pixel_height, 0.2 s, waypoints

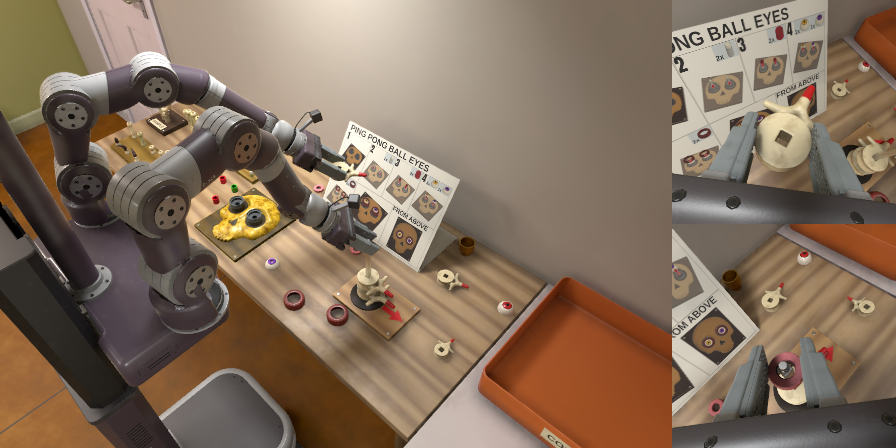R 40 873 792, 72 69 6, 8 -1 -100, 32. L -31 814 1003, 77 63 5, 6 0 -100, 49. Base. Camera 1093, -3 71 70, 100 5 0

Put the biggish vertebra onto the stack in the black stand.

R369253179500500501495 L338166279500500500496 B500500500
